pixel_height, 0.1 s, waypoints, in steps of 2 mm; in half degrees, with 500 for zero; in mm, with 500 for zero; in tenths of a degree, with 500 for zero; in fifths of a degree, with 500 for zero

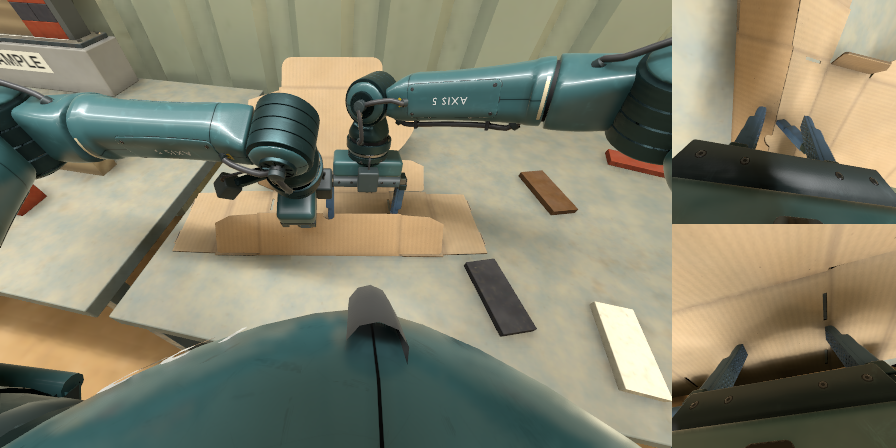R 51 391 345, 0 99 -17, 100 0 -2, 110. L -51 338 313, -1 91 41, 0 -41 91, 50. Base. Head 6 51. Camera 1257, 0 78 63, 100 0 0

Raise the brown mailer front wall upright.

R361215429499500500501 L305206454503500500499 B500500500 E502496
